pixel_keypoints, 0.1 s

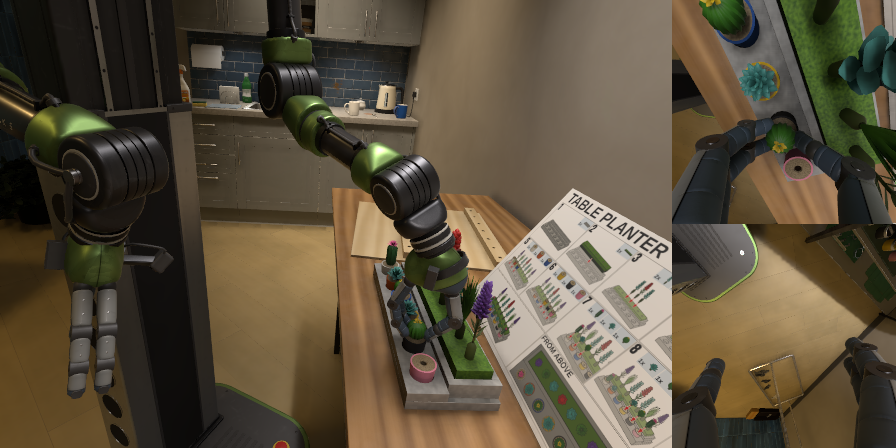R -302 153 441, -15 99 5, 63 14 -77, 126, tips 0 -75 146, 12 74 147, -12 74 147. L 133 169 593, -12 90 42, 90 28 -34, 19, tips 0 17 144, 12 -19 147, -12 -19 146. Base. Camera 453, 6 -92 -40

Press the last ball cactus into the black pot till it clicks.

R260542500i500500500m500500500 L598559502589658505573649498t500501500i500499500m500499500 B500500500
